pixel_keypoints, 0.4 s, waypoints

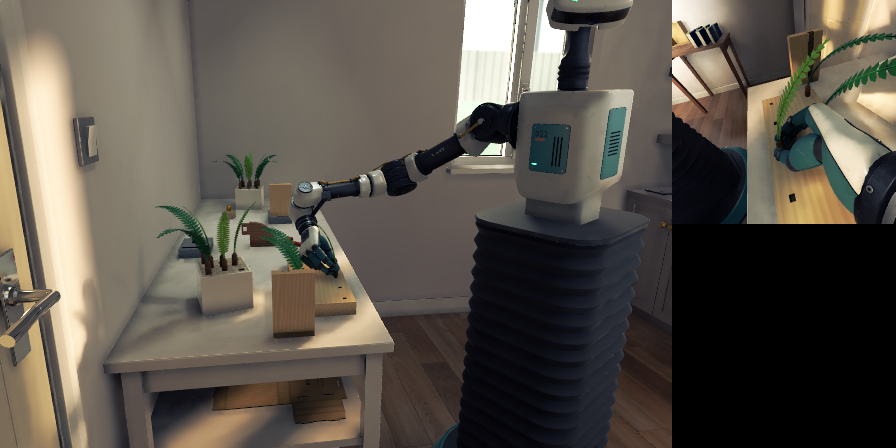R -5 121 1275, 65 76 -4, -36 26 -90, 7, tips 15 36 124, 24 58 125, 6 59 125, -10 41 58, -22 41 52. Base. Camera 1269, 1 -97 -26

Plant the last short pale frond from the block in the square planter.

R469498494499545491496549497t501515495i499493498m499492497r500501499l500500499 B500500500
